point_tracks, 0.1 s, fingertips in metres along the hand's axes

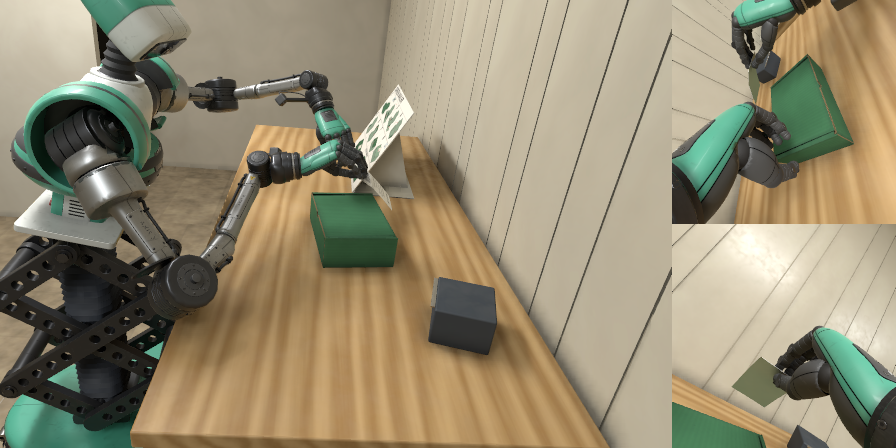R 54 -117 1118, 83 45 33, 55 -77 -33, 0, tips 15 40 124, 21 53 125, 4 52 125, -13 50 121, -27 49 110. L -11 -161 1312, 12 90 43, -37 -36 86, 32, tips 15 -23 125, 21 -70 126, 4 -71 126, -13 -71 122, -28 -73 109. Base. Camera 589, 9 -89 -44
0: (313.8, 144.0, 1.079)
1: (356.5, 174.5, 1.121)
2: (361.6, 167.4, 1.115)
3 thumb: (0.015, 0.040, 0.124)
4 index: (0.021, 0.053, 0.125)
5 middle: (0.004, 0.052, 0.125)
6 ring: (-0.013, 0.050, 0.121)
7 little: (-0.027, 0.049, 0.110)
10: (325.1, 116.7, 1.261)
11: (327.3, 159.3, 1.334)
12: (334.4, 164.4, 1.290)
13 thumb: (0.015, -0.023, 0.125)
14 index: (0.021, -0.070, 0.126)
15 middle: (0.004, -0.071, 0.126)
16 ring: (-0.013, -0.071, 0.122)
17 little: (-0.028, -0.073, 0.109)
base: (0.000, 0.000, 0.000)

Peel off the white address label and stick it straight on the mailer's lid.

0: (303.6, 137.7, 1.108)
1: (345.0, 167.1, 1.156)
2: (349.9, 160.0, 1.150)
3 thumb: (0.015, 0.043, 0.123)
4 index: (0.021, 0.050, 0.124)
5 middle: (0.005, 0.050, 0.125)
6 ring: (-0.012, 0.051, 0.121)
10: (325.2, 116.5, 1.260)
11: (327.4, 159.1, 1.334)
12: (334.6, 164.2, 1.289)
13 thumb: (0.015, -0.024, 0.125)
15 middle: (0.004, -0.070, 0.126)
16 ring: (-0.013, -0.072, 0.122)
